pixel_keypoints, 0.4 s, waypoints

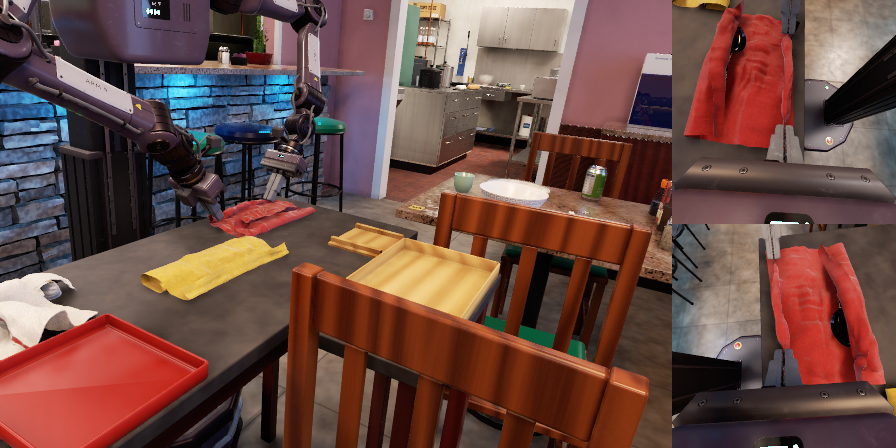R -270 -22 1098, 24 63 74, 85 23 -47, 2. L -172 -71 1264, -36 91 -21, -85 -24 47, 2. Base. Camera 379, 8 -94 -33

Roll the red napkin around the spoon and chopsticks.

R359418492378473493388477490 L454386491432445492441449489 B500500500
